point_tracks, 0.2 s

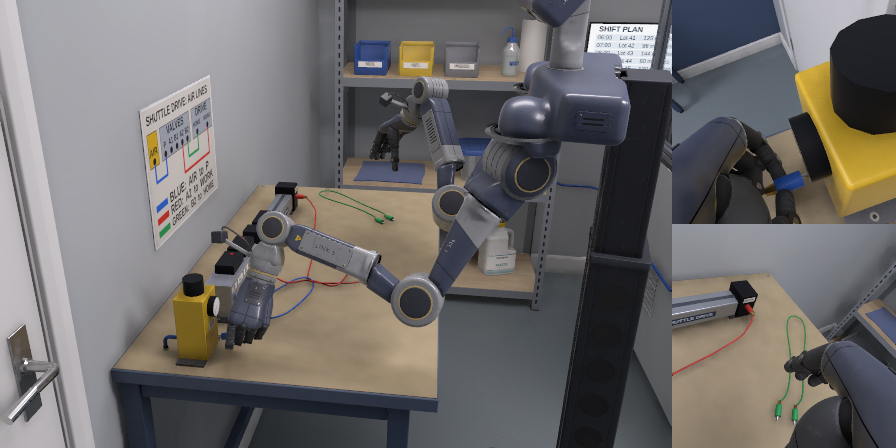R 128 -167 1714, -19 94 29, -41 -35 84, 96, tips 15 -12 123, 21 106 124, 4 106 125, -13 107 122, -28 104 102. L -204 229 1268, -32 78 53, 9 -54 84, 0, tips 18 -36 105, 18 -57 107, 6 -45 62, -10 -42 56, -22 -42 51. Base. Camera 725, 0 -92 -38
0: (393.1, 115.0, 1.678)
1: (394.0, 165.8, 1.665)
2: (373.1, 154.1, 1.762)
3: (0.015, -0.012, 0.123)
4: (0.021, 0.106, 0.124)
5: (0.004, 0.106, 0.125)
6: (-0.013, 0.107, 0.122)
7: (-0.028, 0.104, 0.102)
10: (245.7, 295.8, 1.204)
11: (231.9, 336.8, 1.276)
12: (229.6, 343.8, 1.260)
13: (0.018, -0.036, 0.105)
14: (0.018, -0.057, 0.107)
15: (0.006, -0.045, 0.062)
16: (-0.010, -0.042, 0.056)
17: (-0.022, -0.042, 0.051)
base: (0.000, 0.000, 0.000)

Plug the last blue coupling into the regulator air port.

0: (393.0, 115.0, 1.678)
1: (394.0, 165.8, 1.665)
2: (373.1, 154.1, 1.762)
10: (241.2, 295.1, 1.207)
11: (227.4, 336.1, 1.279)
12: (225.3, 343.2, 1.262)
13: (0.022, -0.061, 0.088)
14: (0.025, -0.033, 0.088)
16: (-0.011, -0.042, 0.056)
